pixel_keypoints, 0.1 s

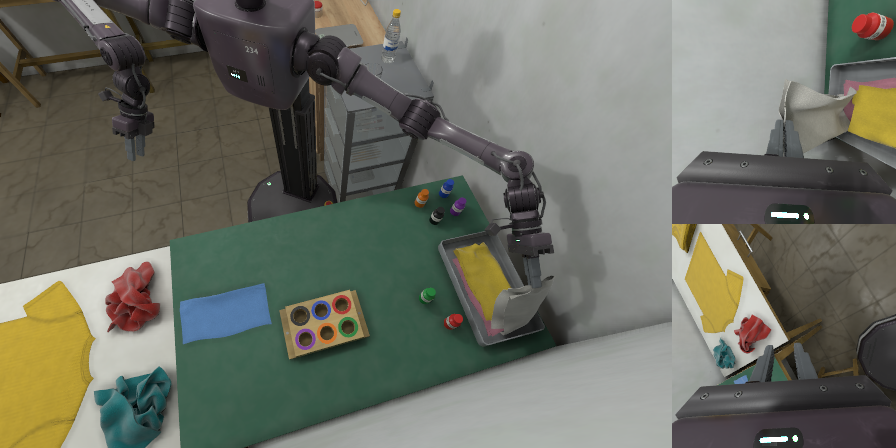R -597 -209 986, -29 78 56, 19 -53 83, 28. L 483 142 804, 15 99 0, -1 0 100, 2. Base. Camera 996, 3 -46 -89

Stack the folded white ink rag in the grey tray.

R298337500 L686509508690579510694580520 B500500500
